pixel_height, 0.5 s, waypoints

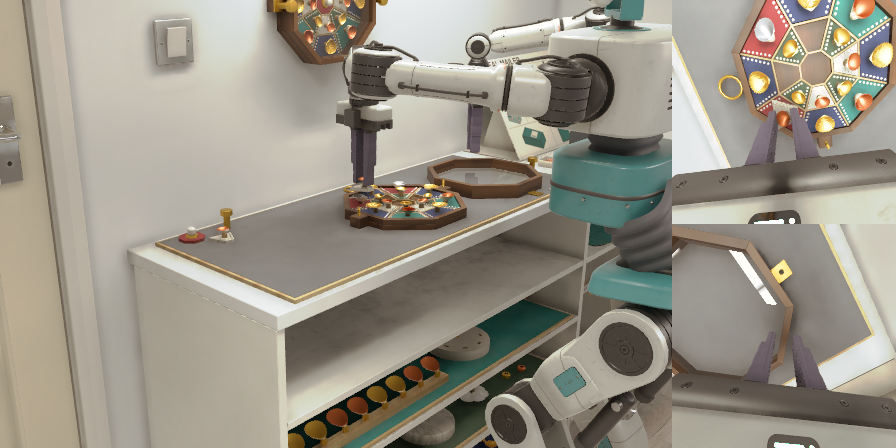R 356 476 2026, 0 100 0, -6 0 100, 27. L 57 467 1688, 0 100 -1, 68 0 -74, 21. Base. Camera 550, 0 32 95, 100 1 0

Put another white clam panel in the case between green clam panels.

R472145074 L385177075500501500494 B500500500
